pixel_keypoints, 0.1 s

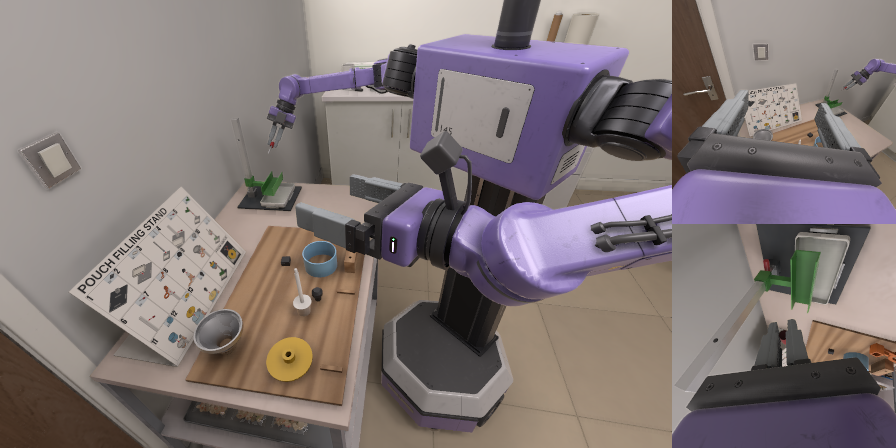R -235 -302 1196, -38 90 24, 92 33 20, 13. L -1 -29 397, -79 -27 55, 61 -41 68, 94. Base. Camera 710, -6 -78 -62

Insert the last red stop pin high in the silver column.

R448327537432369525437372522 L589504500
